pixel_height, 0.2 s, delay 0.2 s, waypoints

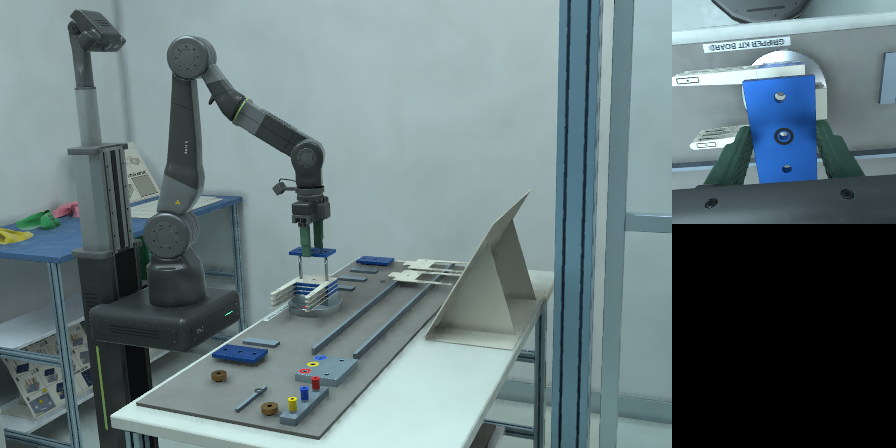R -75 425 1713, 0 100 0, 41 0 91, 55. Base. Camera 585, -1 21 98, 100 4 0

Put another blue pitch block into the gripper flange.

R312251153500500500490 B500499501
